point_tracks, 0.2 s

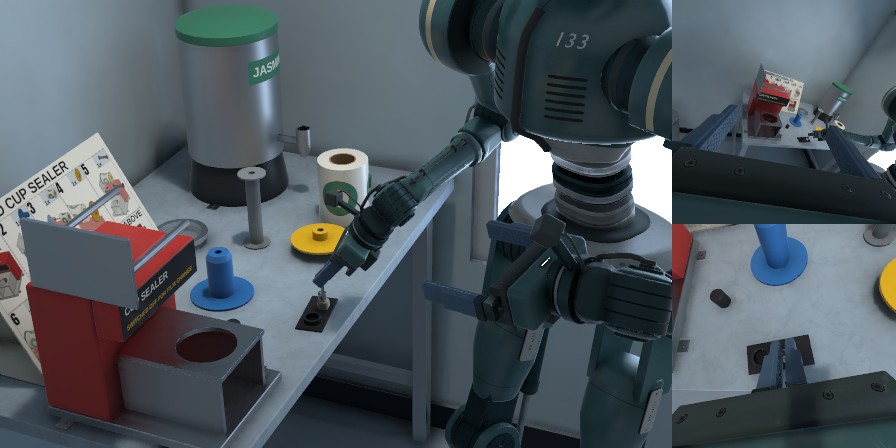R -25 96 2006, -60 62 51, 24 -47 85, 6. L 143 40 1223, -72 -18 67, 64 -53 55, 110. Base. Camera 1114, -3 -88 -48
0: (361.7, 235.8, 1.945)
1: (319.1, 280.4, 1.995)
2: (322.7, 273.1, 2.017)
10: (560.0, 283.0, 1.142)
11: (499.7, 227.5, 1.258)
12: (430.6, 293.4, 1.187)
base: (0.000, 0.000, 0.000)

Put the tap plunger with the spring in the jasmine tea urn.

0: (361.6, 235.9, 1.944)
1: (319.4, 279.7, 1.997)
2: (322.2, 274.0, 2.014)
